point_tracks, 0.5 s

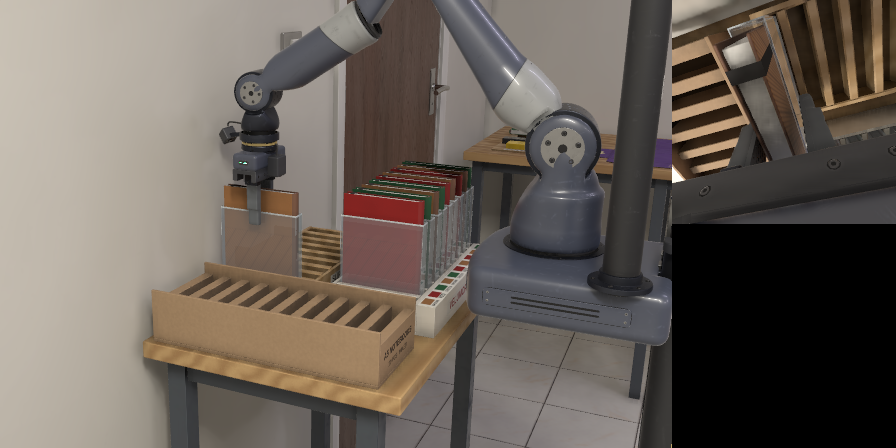R -136 -16 1492, -1 96 28, 41 -25 88, 31. Base. Camera 564, 2 -96 -28
0: (258.7, 148.6, 1.459)
1: (252.6, 217.6, 1.470)
2: (266.6, 210.9, 1.515)
base: (0.000, 0.000, 0.000)

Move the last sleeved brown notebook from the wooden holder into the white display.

0: (259.0, 151.3, 1.461)
1: (254.2, 219.6, 1.475)
2: (265.2, 214.2, 1.511)
